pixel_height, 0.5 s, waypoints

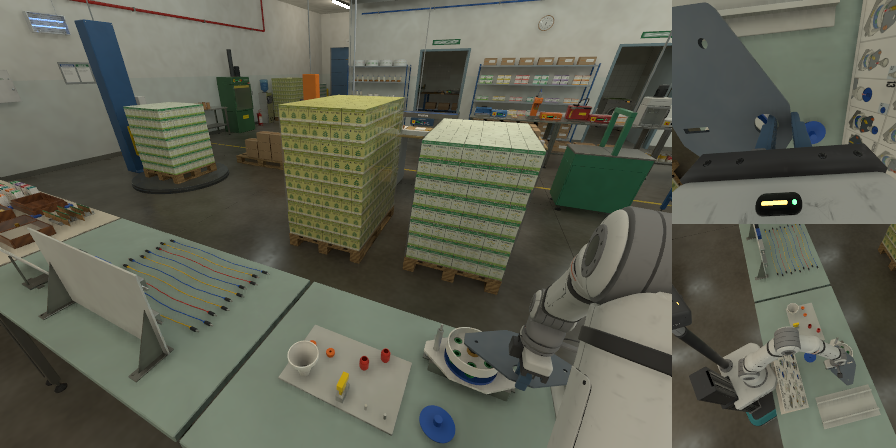R 443 653 421, 0 100 -2, -44 -2 -90, 20. Base. Camera 838, 0 48 88, 100 0 0

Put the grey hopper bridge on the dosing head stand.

R480350185502500500480 B500500500
